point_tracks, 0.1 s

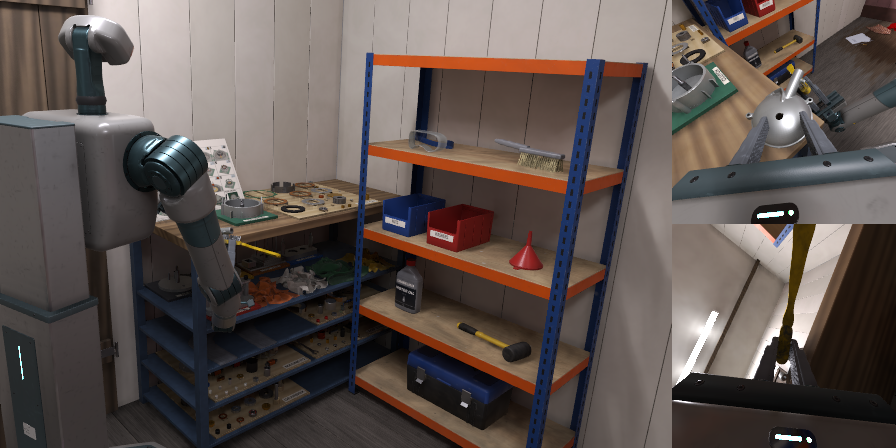R -357 69 1929, 4 -96 27, -41 23 88, 21. L -488 4 1949, 73 61 32, 15 32 -94, 58. Base. Camera 1470, 4 -96 -28
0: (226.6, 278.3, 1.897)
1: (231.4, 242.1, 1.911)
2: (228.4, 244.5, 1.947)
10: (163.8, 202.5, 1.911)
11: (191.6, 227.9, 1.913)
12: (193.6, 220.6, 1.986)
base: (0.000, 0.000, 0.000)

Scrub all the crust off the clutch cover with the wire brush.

0: (224.6, 281.9, 1.889)
1: (228.6, 246.1, 1.913)
2: (227.2, 247.3, 1.931)
10: (164.5, 206.2, 1.914)
11: (191.4, 232.2, 1.913)
12: (193.4, 225.7, 1.987)
